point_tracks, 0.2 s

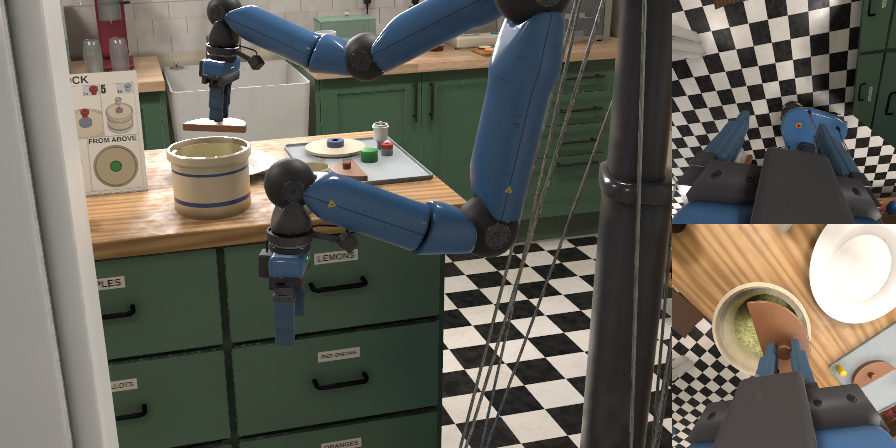R -258 -244 1916, -11 92 39, 29 -34 89, 21. L -71 151 1341, -1 94 34, 10 -33 94, 94. Base. Camera 638, -3 -94 -35
0: (221.0, 58.8, 1.870)
1: (214.1, 114.7, 1.898)
2: (221.7, 110.5, 1.934)
10: (289.1, 248.6, 1.301)
11: (294.7, 305.3, 1.395)
12: (283.5, 337.9, 1.288)
base: (0.000, 0.000, 0.000)

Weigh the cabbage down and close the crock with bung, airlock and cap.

0: (217.1, 63.0, 1.870)
1: (212.2, 117.8, 1.907)
2: (215.9, 115.6, 1.925)
10: (289.6, 248.5, 1.300)
11: (295.2, 305.1, 1.394)
12: (284.0, 337.7, 1.288)
